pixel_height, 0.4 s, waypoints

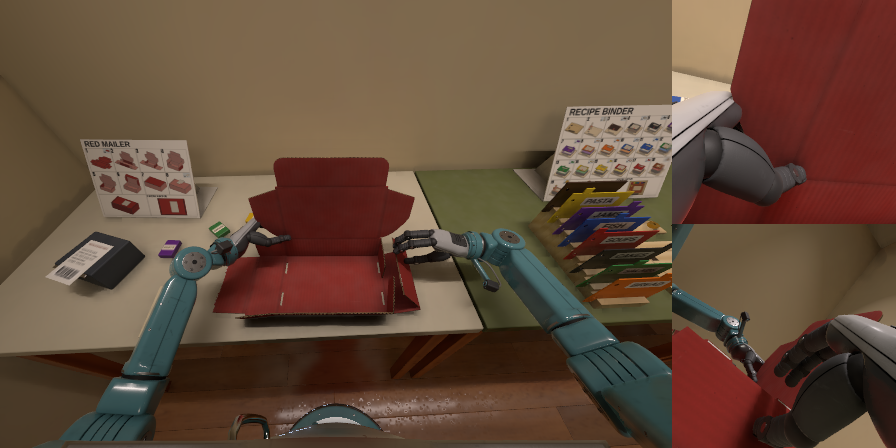R 163 467 323, -81 58 5, -58 -82 3, 43, tips 14 18 125, 21 77 126, 4 76 125. L -130 480 389, 88 45 15, 14 5 -99, 0, tips 19 -42 123, 21 -53 126, 4 -53 124. Base. Head 0 48. Camera 565, 0 74 67, 100 0 0

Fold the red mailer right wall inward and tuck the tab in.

R429249110500522504502t500498500i500500500m500500500 L288240071497501502500t501469482i497528485m501512494 B500500500 E499500
